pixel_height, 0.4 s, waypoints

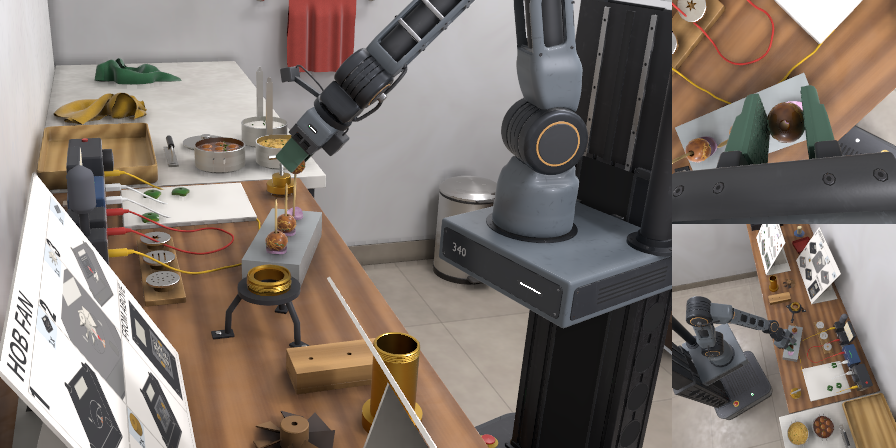R -60 421 1305, -59 77 23, 37 1 93, 30. Base. Camera 576, 1 38 92, 100 -3 0

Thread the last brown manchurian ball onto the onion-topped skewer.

R290189095500500500497
